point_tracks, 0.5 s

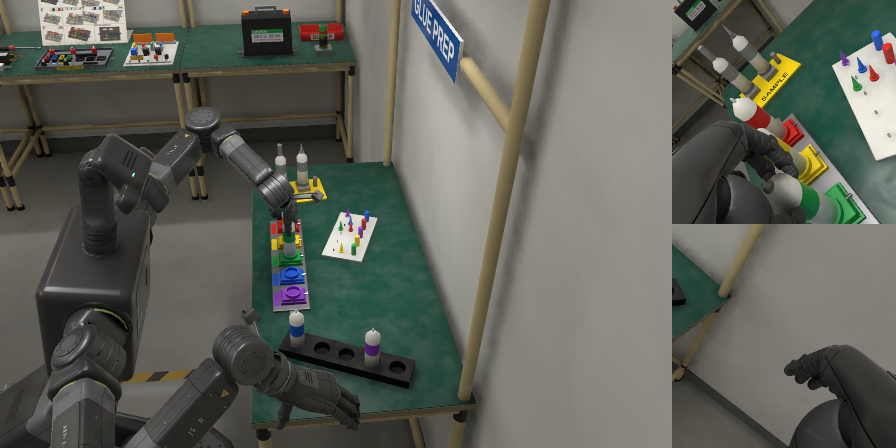R -34 323 1033, 0 80 60, 98 -12 16, 96, tips 15 -12 123, 21 106 124, 4 106 125, -13 107 122, -28 104 102. L -128 12 1704, 0 80 60, -3 60 -80, 23, tips 16 -28 123, 25 -66 124, 3 -67 124, -10 -40 62, -21 -39 56. Base. Camera 1898, 0 -80 -60
0: (312.9, 368.6, 0.962)
1: (279.9, 422.2, 1.024)
2: (348.4, 410.6, 1.043)
3: (0.015, -0.012, 0.123)
4: (0.021, 0.106, 0.124)
5: (0.004, 0.106, 0.125)
6: (-0.013, 0.107, 0.122)
7: (-0.028, 0.104, 0.102)
10: (286.4, 191.3, 1.632)
11: (287.7, 232.3, 1.687)
12: (289.1, 222.8, 1.721)
13: (0.016, -0.028, 0.123)
14: (0.025, -0.066, 0.124)
15: (0.003, -0.067, 0.124)
16: (-0.010, -0.040, 0.062)
17: (-0.021, -0.039, 0.056)
base: (0.000, 0.000, 0.000)

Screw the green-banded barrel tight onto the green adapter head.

0: (312.2, 368.4, 0.962)
1: (279.3, 422.0, 1.024)
2: (347.8, 410.4, 1.042)
10: (286.3, 192.2, 1.632)
11: (283.8, 230.3, 1.697)
12: (292.8, 226.4, 1.711)
13: (0.017, -0.053, 0.114)
14: (0.022, -0.053, 0.121)
15: (0.006, -0.055, 0.120)
16: (-0.010, -0.040, 0.058)
17: (-0.021, -0.040, 0.053)
